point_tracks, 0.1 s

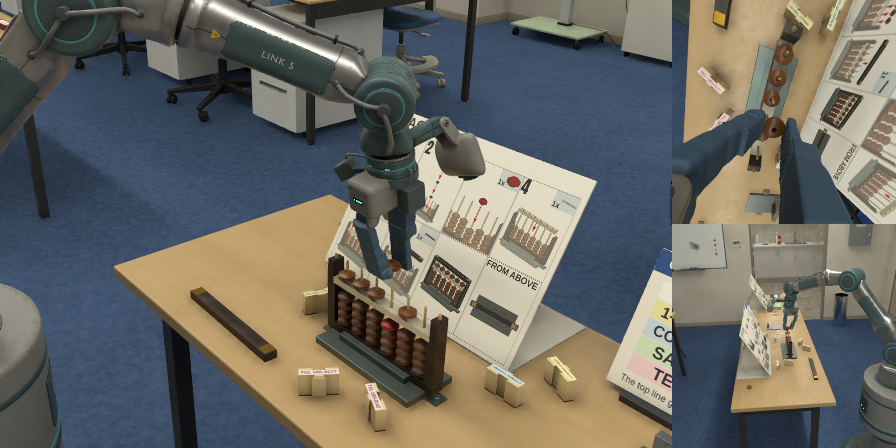R 87 50 1107, 11 84 54, 76 -42 50, 24. Base. Camera 709, 1 -89 -45
0: (391.6, 184.6, 1.043)
1: (385.9, 266.5, 1.096)
2: (408.9, 252.4, 1.118)
base: (0.000, 0.000, 0.000)

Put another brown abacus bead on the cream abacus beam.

0: (393.7, 188.1, 1.034)
1: (391.5, 268.7, 1.090)
2: (408.4, 258.4, 1.106)
